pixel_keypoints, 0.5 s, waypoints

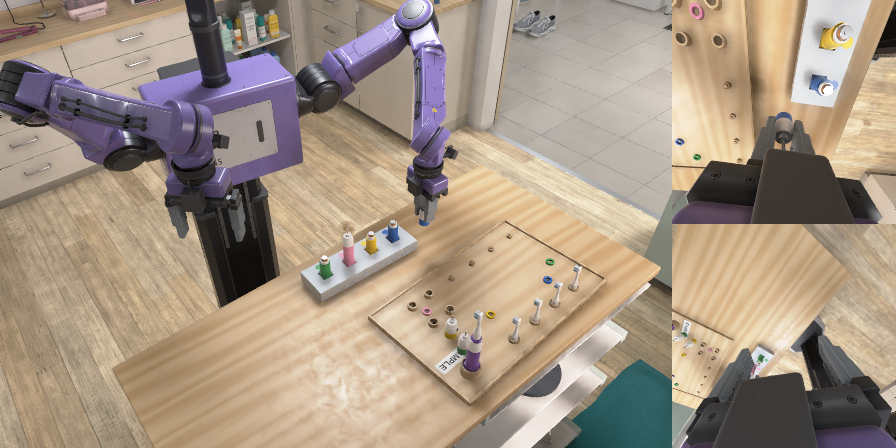R -221 11 981, 5 75 66, -99 -5 13, 94. L 218 -27 1355, 5 76 65, -53 -53 66, 25. Base. Camera 1004, -5 -76 -65

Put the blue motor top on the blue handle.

R361427500 L559413504555470498560476510 B500500500
